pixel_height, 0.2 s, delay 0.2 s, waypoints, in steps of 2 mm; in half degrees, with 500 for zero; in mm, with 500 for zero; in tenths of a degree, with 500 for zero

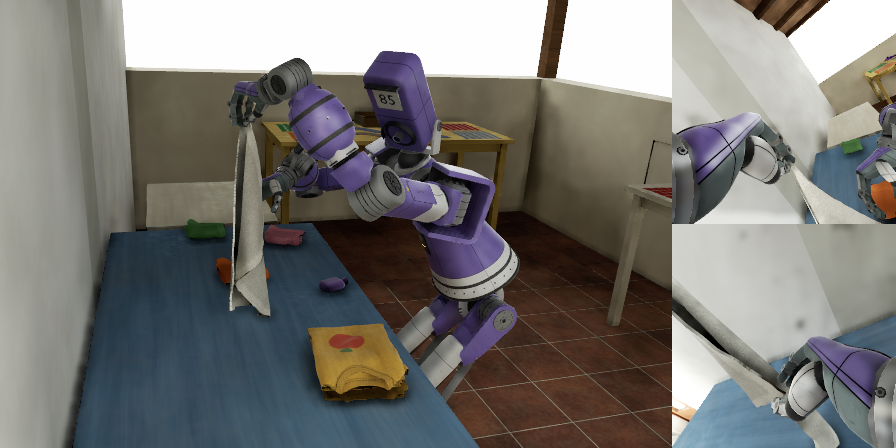R -160 480 1490, 15 44 -89, -99 9 -13, 24, tips 15 28 124, 21 66 125, 4 67 125, -12 68 122. L -195 238 1386, -32 87 38, 56 50 -66, 0, tips 14 -47 122, 25 -54 126, 5 -52 124, -13 -49 122. Base. Camera 1560, 1 32 95, 100 -5 0

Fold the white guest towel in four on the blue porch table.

R266216534500499500502t500499500i500501500m500501500r500500500 L245121661t505481490i495516493m500505497r500499500 B500500500
